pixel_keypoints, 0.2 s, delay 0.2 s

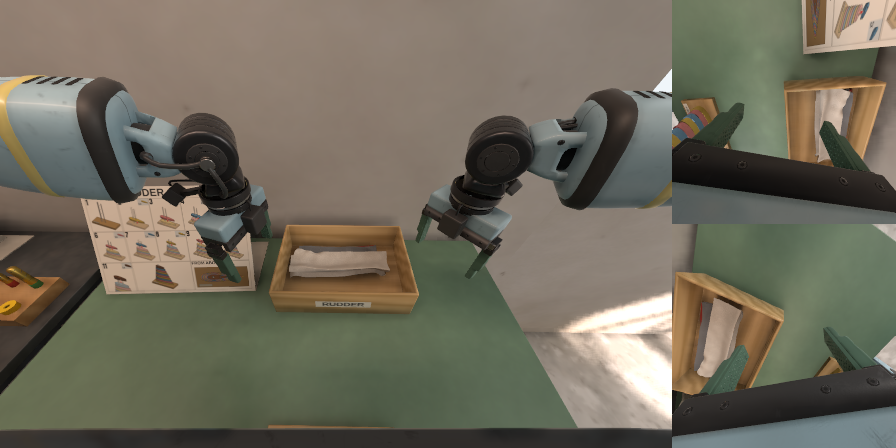R 212 55 435, 0 73 68, 61 54 -58, 99. L -162 54 429, 0 72 69, 31 -66 69, 100. Base. Head 0 43. Camera 585, 0 -73 -68

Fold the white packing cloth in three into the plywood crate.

R653476409592527425658583429 L378476413424520431377594425 B500500500 E500499
